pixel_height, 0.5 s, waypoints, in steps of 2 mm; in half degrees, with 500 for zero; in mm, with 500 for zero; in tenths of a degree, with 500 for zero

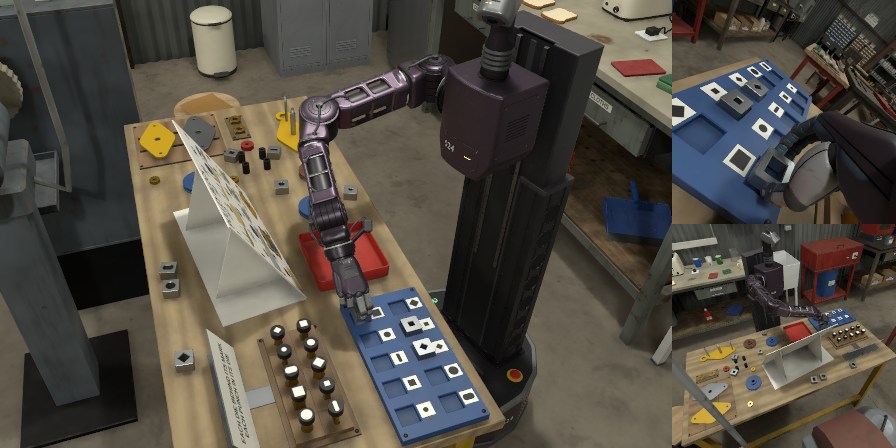R 55 975 879, 11 99 -5, 33 -9 -94, 31, tips 14 18 104, 20 61 105, 6 61 105, -8 36 47, -18 35 43. Base. Camera 1843, 0 65 76, 100 -1 0

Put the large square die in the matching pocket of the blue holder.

R359308430509500495485t503524493i499488497m500489497r500500500l500500500 B500500500
